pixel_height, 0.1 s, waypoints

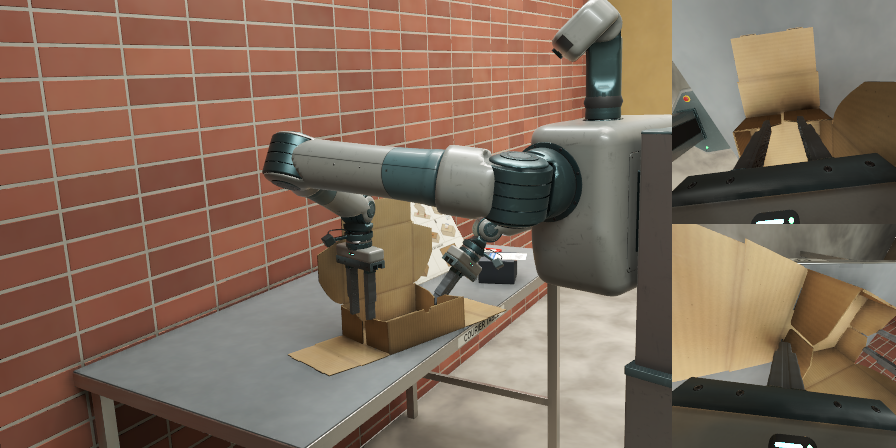R 228 594 1755, -64 75 -16, -52 -58 -62, 0. L 31 536 1568, -1 100 1, -62 -1 79, 49. Base. Camera 624, -1 20 98, 100 6 0

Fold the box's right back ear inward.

R414308029499498499500 L362318070499500499502 B500500500
